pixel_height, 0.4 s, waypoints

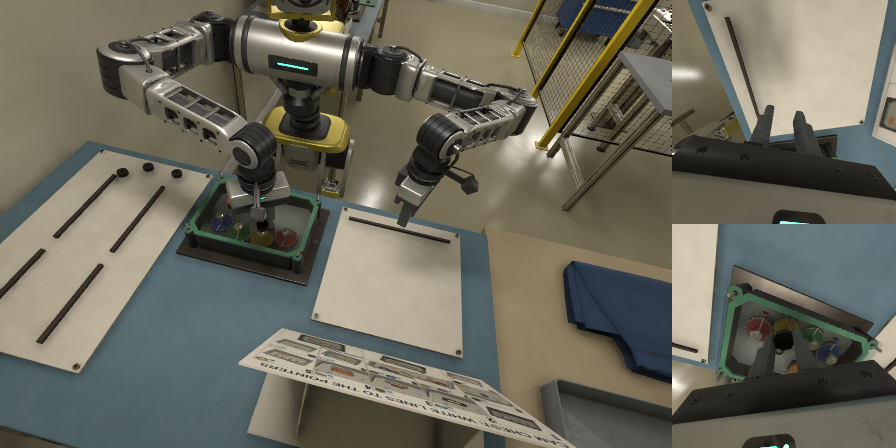R -99 574 452, 0 100 1, -93 0 -37, 25. L 212 537 470, 0 100 0, -58 0 -82, 28. Base. Camera 692, 8 77 63, 99 -11 0

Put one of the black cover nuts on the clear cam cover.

R293240112499480499492 L406215155500500500500 B500500500
